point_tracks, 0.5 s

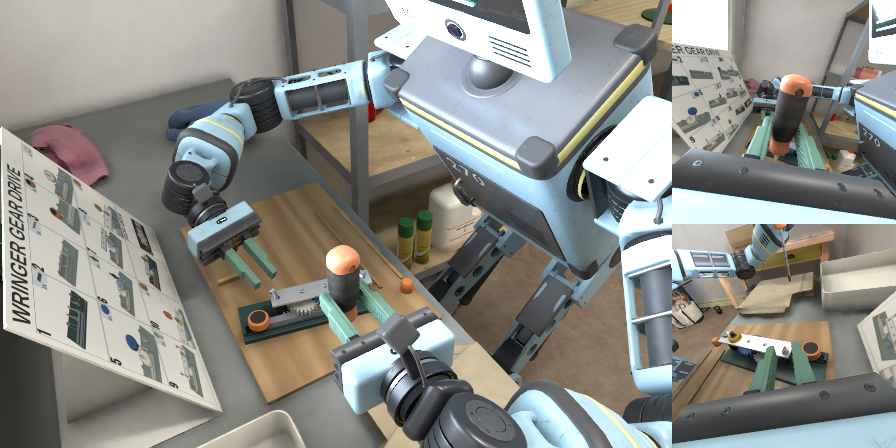R -117 81 824, 67 68 -30, -71 47 -52, 22. L 11 82 578, -47 -50 73, 88 -33 34, 31. Base. Camera 1466, -4 -77 -64
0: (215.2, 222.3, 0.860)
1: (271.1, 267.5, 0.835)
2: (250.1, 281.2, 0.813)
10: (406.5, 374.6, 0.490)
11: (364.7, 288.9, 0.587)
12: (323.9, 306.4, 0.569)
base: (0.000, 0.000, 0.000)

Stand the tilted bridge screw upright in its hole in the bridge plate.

0: (224.0, 228.9, 0.863)
1: (277.5, 276.3, 0.835)
2: (256.0, 289.5, 0.814)
10: (406.5, 374.4, 0.490)
11: (360.9, 290.4, 0.585)
12: (328.0, 304.5, 0.571)
